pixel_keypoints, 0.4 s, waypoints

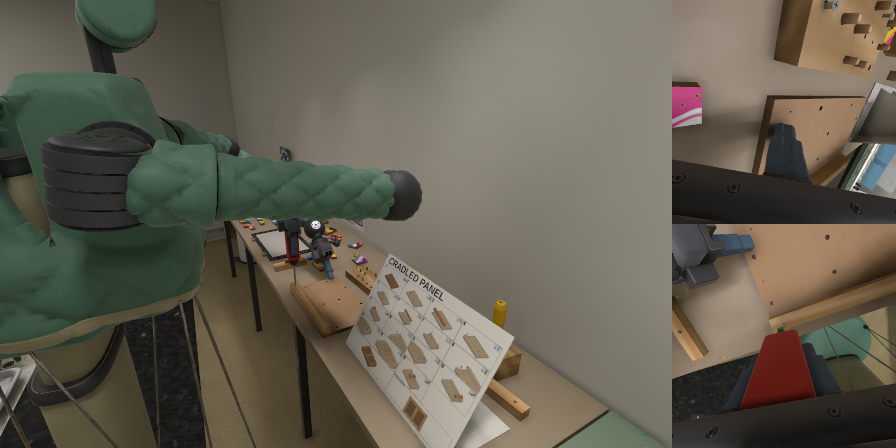R -154 89 1261, 3 94 35, 33 32 -89, 42. L -20 205 1391, 33 89 -31, 31 -41 -86, 0. Base. Camera 1515, -3 -93 -36

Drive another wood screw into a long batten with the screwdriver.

R454493501455535498458544506 L484538501495579502493580502 B499500500
